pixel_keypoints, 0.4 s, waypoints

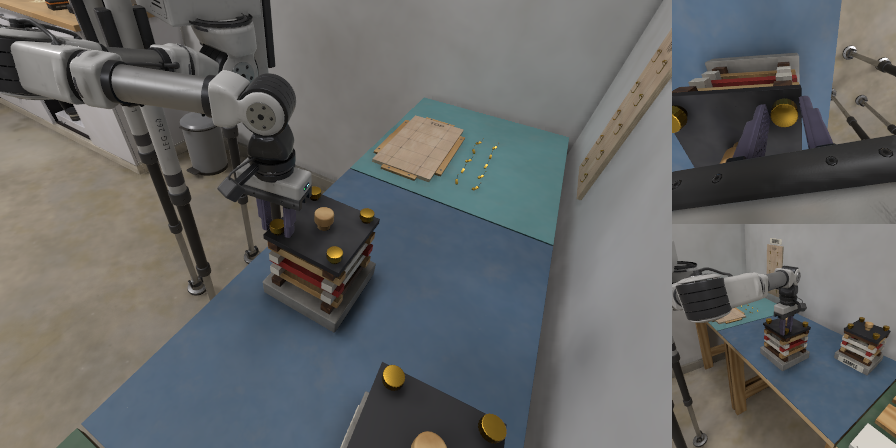R -104 3 596, -6 72 69, -93 -29 23, 34. Base. Camera 613, 6 -72 -69

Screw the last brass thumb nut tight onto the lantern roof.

R437418500455495528427509471 B500500500
